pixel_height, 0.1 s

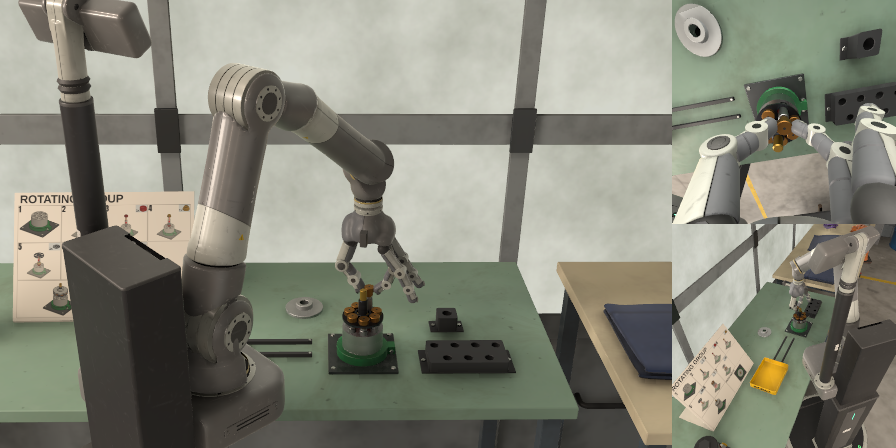R 77 924 1609, 3 100 -1, 98 -3 -21, 16, tips 0 -20 175, 30 105 172, 0 19 177, -30 98 175. Camera 1088, 0 44 90, 100 -1 0

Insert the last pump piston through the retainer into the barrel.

R368288152500500500485t500516494i500503498m500476490r500500500
